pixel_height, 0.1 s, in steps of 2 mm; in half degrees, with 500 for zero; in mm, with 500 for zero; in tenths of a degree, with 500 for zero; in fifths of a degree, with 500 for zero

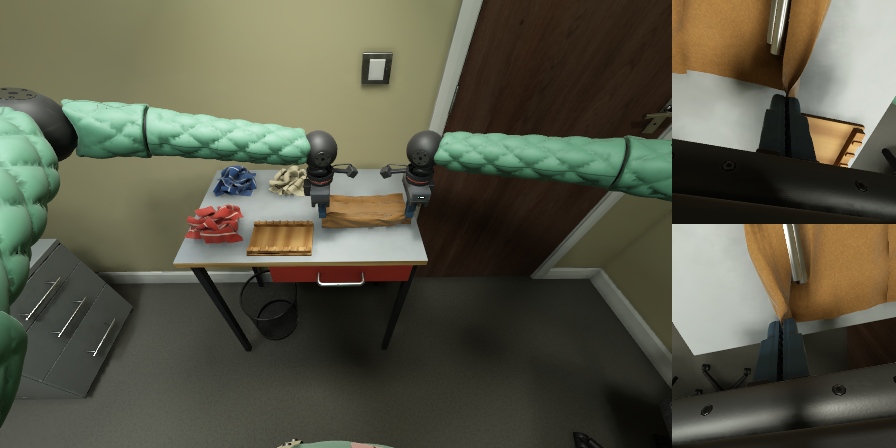R 213 563 582, 0 100 0, -2 0 100, 2. L -40 561 579, 0 100 0, 0 0 -100, 2. Base. Head 0 46. Camera 1417, 0 72 69, 100 0 0

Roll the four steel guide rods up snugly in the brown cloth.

R408211426500500500498 L322211427500500500498 B500500500
